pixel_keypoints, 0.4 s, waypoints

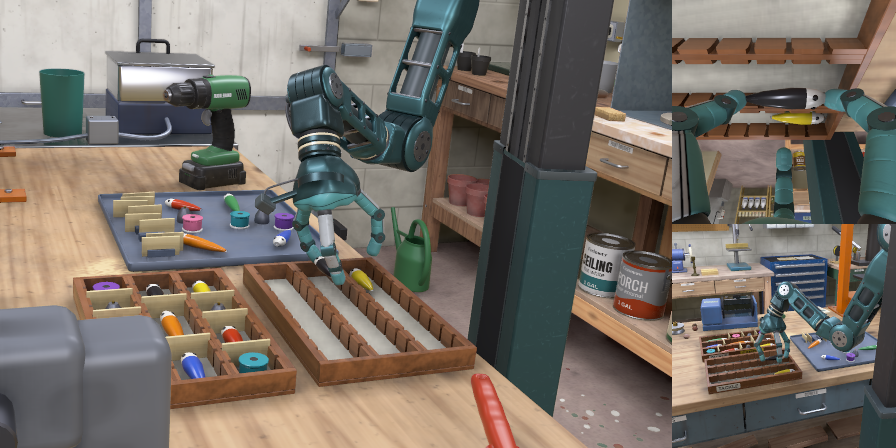R 10 49 1268, 21 89 40, 14 -43 89, 82, tips 0 -50 153, 45 26 153, -40 23 152. Base. Camera 490, 8 -95 -30

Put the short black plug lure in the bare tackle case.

R488445502500581503509534500t500503500i498498500m500500500 B500500500
